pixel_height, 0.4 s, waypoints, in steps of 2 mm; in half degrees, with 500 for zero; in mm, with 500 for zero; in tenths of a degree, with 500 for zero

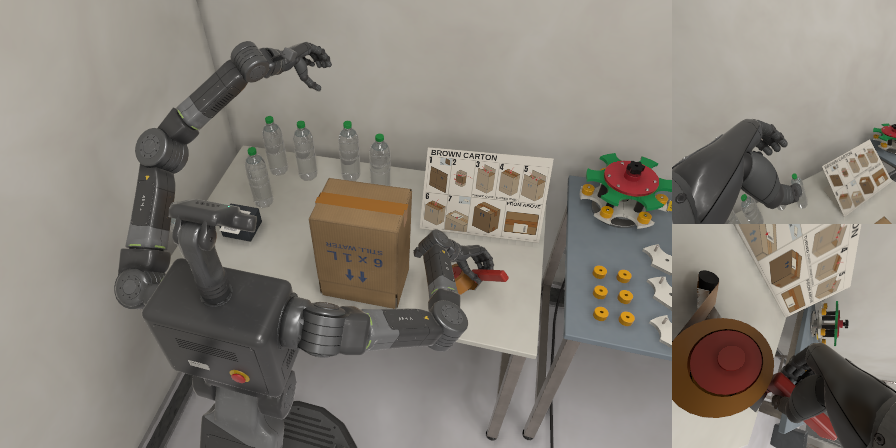R 346 1350 1023, 50 75 -43, 61 5 79, 16, tips 14 28 125, 19 61 125, 4 59 125, -11 57 120, -27 56 109. L -93 751 1240, 55 82 15, -33 38 -86, 58, tips 15 -10 124, 21 -83 125, 4 -84 125, -12 -85 121, -27 -83 111. Base. Camera 2228, -5 73 68, 100 7 0

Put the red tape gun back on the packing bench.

R474281422521545513485t500530488i501484493m500493497r500497499l500501500 L321074739500500500501t500500500i500500500m500500500r500500500l499497498 B500500500
